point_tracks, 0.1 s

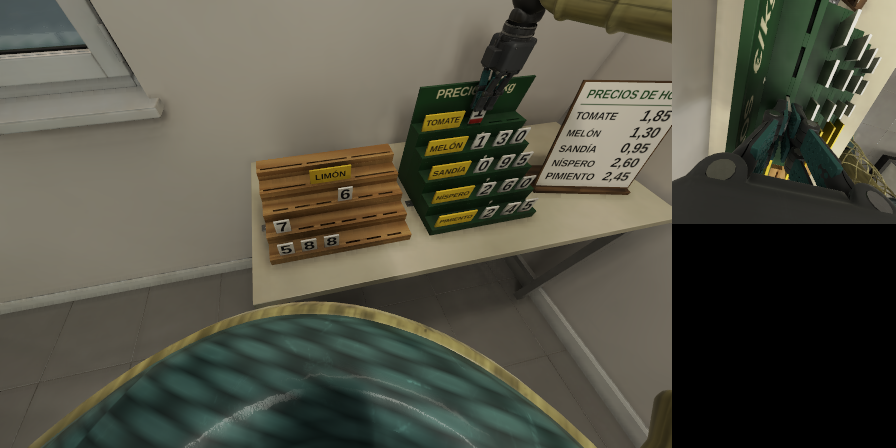R 397 -326 668, 0 61 79, 21 78 -59, 4. Base. Head 18 53. Camera 602, 0 -60 -80
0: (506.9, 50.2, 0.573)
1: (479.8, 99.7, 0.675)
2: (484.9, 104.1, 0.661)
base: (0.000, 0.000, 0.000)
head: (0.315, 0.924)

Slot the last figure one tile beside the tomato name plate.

0: (506.4, 51.8, 0.575)
1: (480.0, 101.4, 0.676)
2: (484.2, 105.0, 0.664)
head: (0.316, 0.923)
